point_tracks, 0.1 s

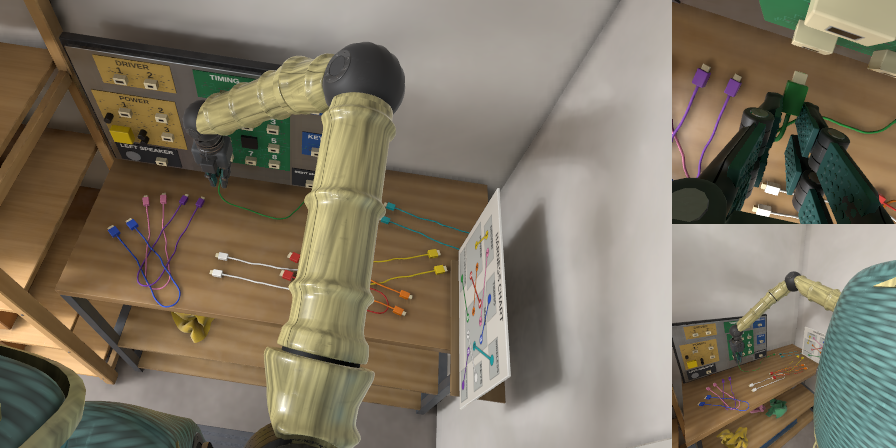R -294 -123 1274, -6 42 90, 99 15 0, 15. Camera 1954, 8 -52 -85
0: (211.8, 148.6, 1.166)
1: (212.7, 173.8, 1.274)
2: (226.2, 175.8, 1.274)

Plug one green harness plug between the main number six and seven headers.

0: (212.3, 147.4, 1.167)
1: (216.0, 173.1, 1.275)
2: (223.8, 174.2, 1.275)
